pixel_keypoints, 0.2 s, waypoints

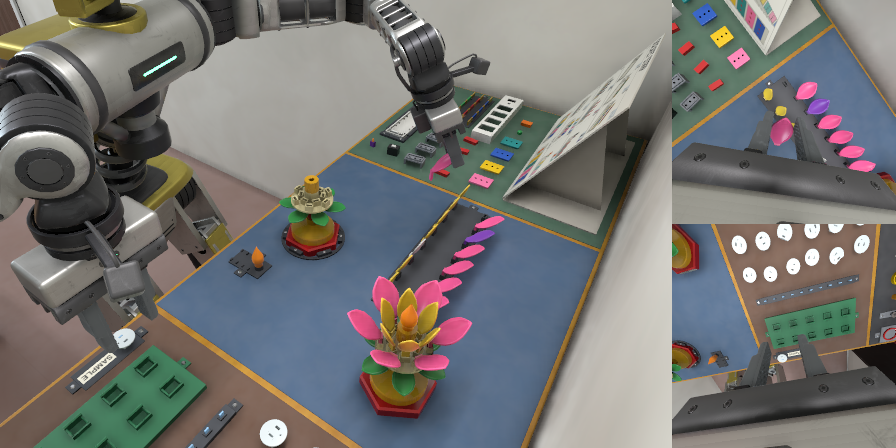R -213 100 483, -1 75 66, -57 54 -62, 38. L 211 -125 850, 40 67 63, 9 65 -75, 30. Base. Camera 633, 1 -75 -66

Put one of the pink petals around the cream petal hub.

R252516500 L564301471588387497573370487
